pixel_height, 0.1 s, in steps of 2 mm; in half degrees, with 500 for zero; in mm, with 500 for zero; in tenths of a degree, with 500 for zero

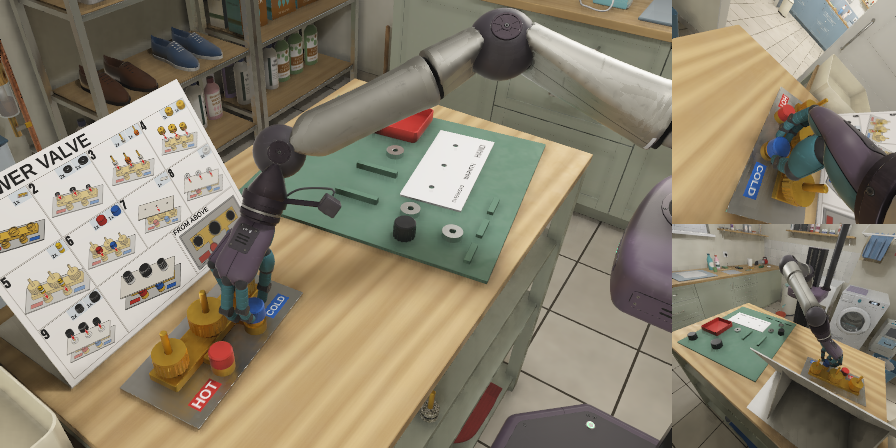R -127 664 601, 0 100 0, -51 0 -86, 26, tips 16 26 124, 25 66 125, 7 67 125, -10 43 55, -22 42 51. Base. Camera 1577, 0 64 77, 100 0 0

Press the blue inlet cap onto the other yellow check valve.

R252310450500500500485t505535486i497482493m499484493r500499501l501499501 B500500500
